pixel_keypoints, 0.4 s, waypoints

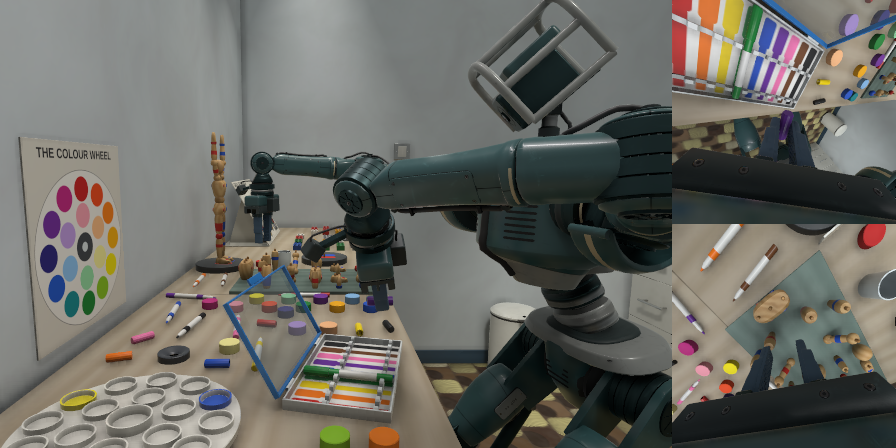R -205 39 1237, 0 99 13, 38 -12 92, 34. L 71 116 690, 17 78 60, -1 -61 79, 14. Base. Camera 331, 1 -99 -13

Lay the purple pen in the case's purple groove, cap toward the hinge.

R426456500 L534522500543602492545615508 B569477610
